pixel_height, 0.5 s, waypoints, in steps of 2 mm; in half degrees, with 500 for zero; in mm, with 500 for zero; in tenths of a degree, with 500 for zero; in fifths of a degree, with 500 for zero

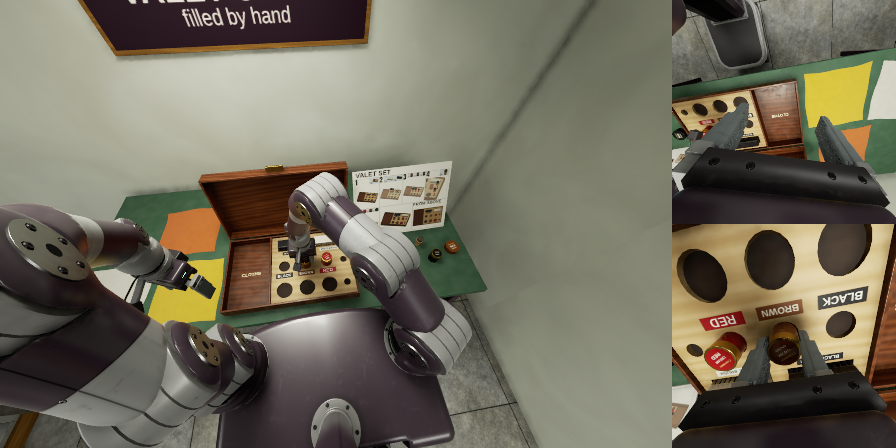R -119 794 384, 0 100 1, -99 0 -14, 41. L -360 545 189, -1 100 1, -98 -1 21, 94. Base. Head -8 55. Camera 1670, 0 82 57, 100 0 0

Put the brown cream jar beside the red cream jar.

R304260435500500500495 L189287562500500500500
